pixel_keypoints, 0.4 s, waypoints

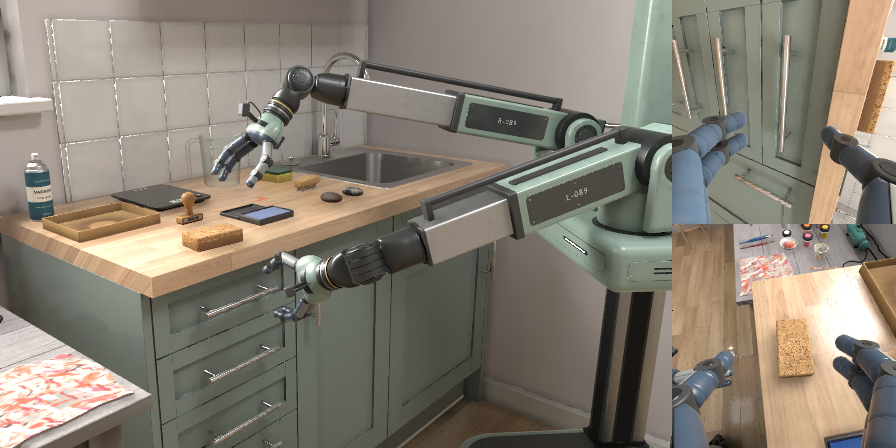R -204 -98 1338, -51 83 -23, -67 -21 71, 96, tips 0 -57 145, 12 56 147, -12 56 147. L -116 131 1281, -68 26 68, -34 -94 2, 70, tips 0 44 145, 12 -43 146, -12 -43 146. Camera 566, 0 -96 -28

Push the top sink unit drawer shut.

done
